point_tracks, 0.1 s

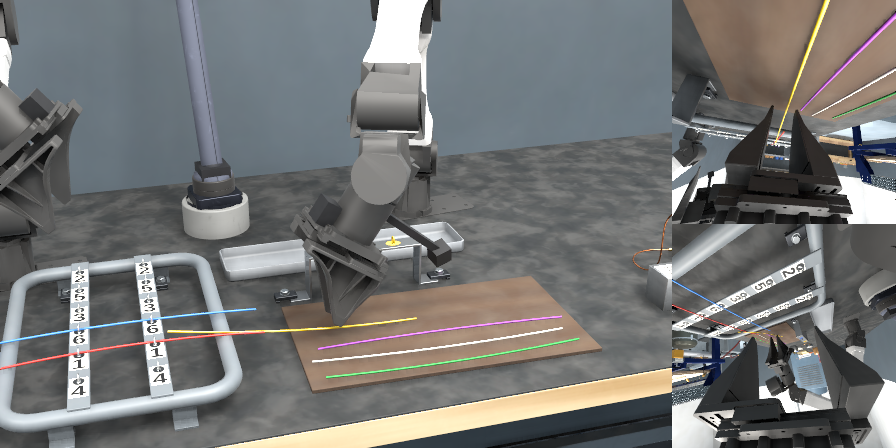R -335 -17 1034, 64 67 37, -4 -45 89, 75. L 2 101 1019, -53 83 18, 30 38 -88, 27. Camera 1377, -2 -92 -39
0: (-28.3, 136.4, 0.989)
1: (41.9, 226.7, 0.992)
2: (61.8, 191.4, 1.076)
10: (392.3, 224.4, 0.997)
11: (343.3, 319.5, 0.998)
12: (331.1, 300.7, 1.039)

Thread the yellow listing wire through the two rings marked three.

0: (-28.2, 136.6, 0.989)
1: (41.9, 226.9, 0.992)
2: (61.8, 191.5, 1.076)
10: (390.8, 230.0, 0.998)
11: (343.1, 325.8, 0.998)
12: (330.2, 306.8, 1.039)
